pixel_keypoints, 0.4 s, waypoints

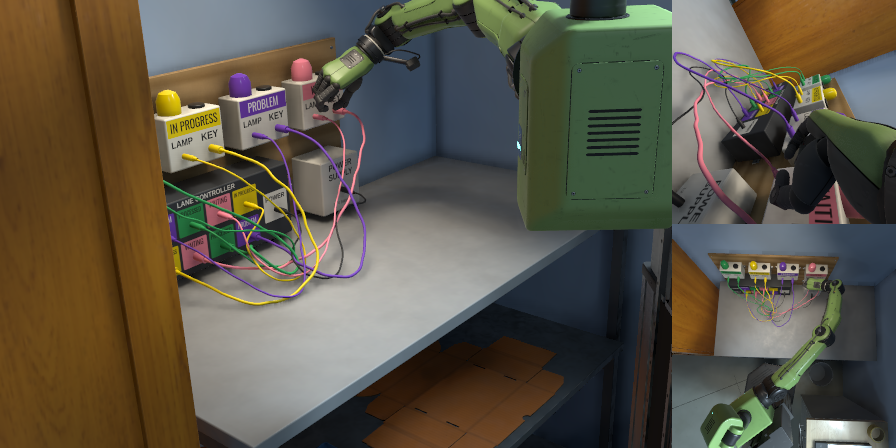R -17 -233 1698, -40 71 58, -67 21 -72, 8, tips 17 30 106, 18 63 107, 7 43 74, -10 40 65. Base. Camera 1455, -6 -93 -36

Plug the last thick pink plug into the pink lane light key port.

R509279504493343509482349507t500500501i500501501m500500501r500500501 B500500500
